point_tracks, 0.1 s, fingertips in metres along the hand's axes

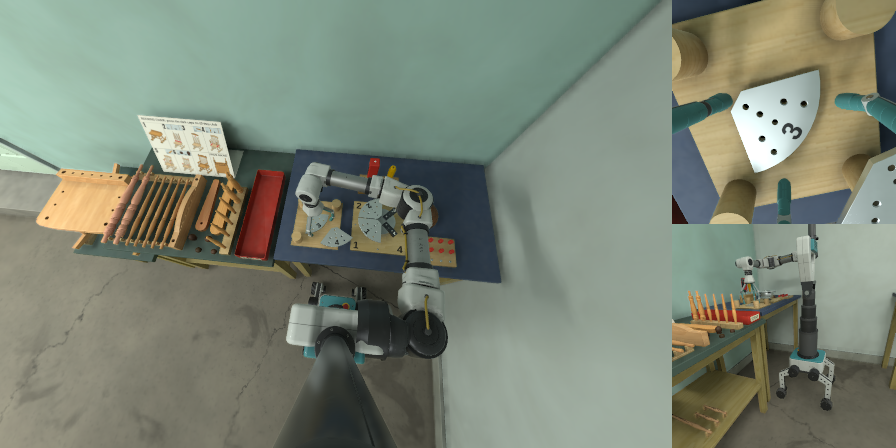R -89 -9 1045, 2 38 93, 65 70 -30, 117, tips 0 -65 200, 56 32 200, -56 33 200. Base. Camera 1850, 0 -36 -93
0: (313.2, 209.9, 0.934)
1: (306.9, 211.0, 1.065)
2: (325.4, 231.4, 1.025)
3 thumb: (0.000, -0.065, 0.200)
4 index: (0.056, 0.032, 0.200)
5 middle: (-0.056, 0.033, 0.200)
base: (0.000, 0.000, 0.000)

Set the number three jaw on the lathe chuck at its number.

0: (312.5, 209.8, 0.945)
1: (306.3, 210.8, 1.076)
2: (324.7, 231.1, 1.036)
3 thumb: (0.000, -0.066, 0.200)
4 index: (0.057, 0.032, 0.200)
5 middle: (-0.057, 0.033, 0.200)
